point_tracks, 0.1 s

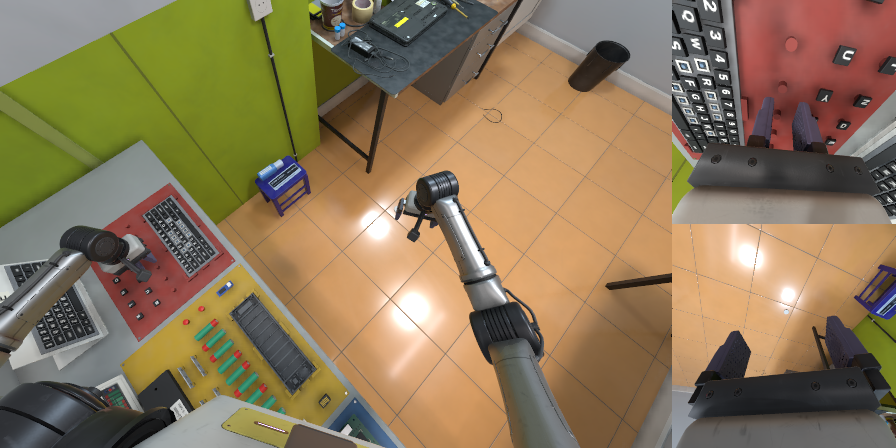R 239 -21 773, 0 36 93, -97 -24 9, 94. L -552 107 743, 1 36 93, -72 65 -25, 26. Camera 772, 0 -36 -93
0: (428.2, 197.9, 0.661)
1: (433.7, 220.6, 0.768)
2: (395.9, 211.5, 0.778)
10: (109.0, 248.9, 0.631)
11: (136.0, 265.7, 0.737)
12: (150.4, 254.8, 0.749)

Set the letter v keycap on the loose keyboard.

0: (428.3, 198.0, 0.661)
1: (433.9, 220.6, 0.768)
2: (396.0, 211.6, 0.779)
10: (92.4, 253.6, 0.630)
11: (121.6, 269.8, 0.736)
12: (136.4, 258.8, 0.747)
